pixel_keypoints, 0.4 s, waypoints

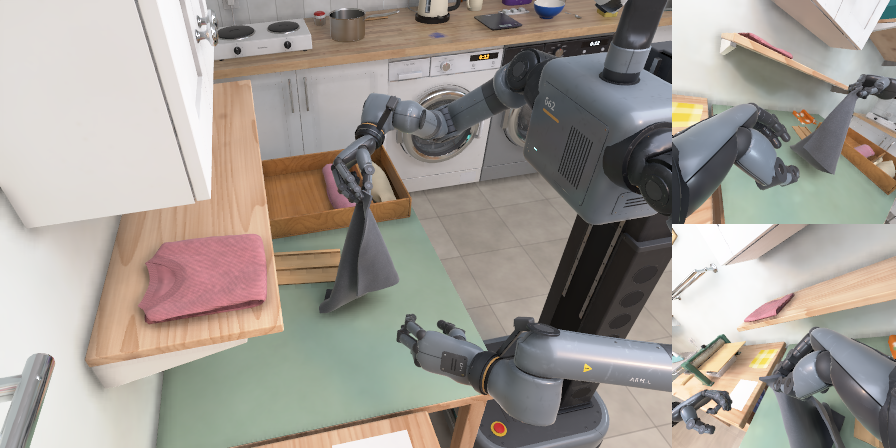R 50 -59 948, 25 91 -33, -96 21 -17, 0, tips 16 36 124, 24 51 125, 6 49 126, -14 43 56. L 164 182 845, -5 -18 98, 100 7 6, 38, tips 17 -19 124, 26 -74 125, 6 -74 124, -13 -40 67. Base. Camera 1699, -5 -77 -64

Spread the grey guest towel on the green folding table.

R508360479t503524492i499488496m500489494r500500500 L610675473608633477574631477t500501500i500500500m500500500r500500500 B500500500
